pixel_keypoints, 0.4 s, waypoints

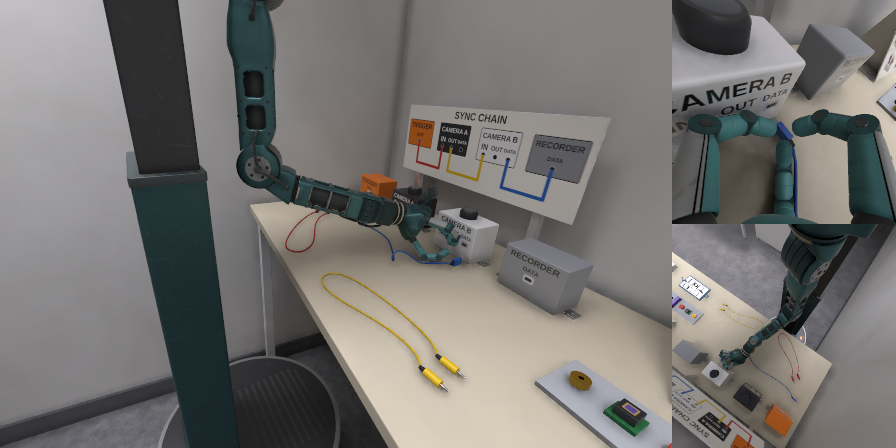R 293 59 763, 82 56 -14, -43 43 -79, 20, tips 0 -18 136, 16 9 136, -16 9 136. Base. Camera 377, 4 -92 -38

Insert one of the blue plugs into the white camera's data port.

R579489464619521493613543504i500500500m499500501 B500500500
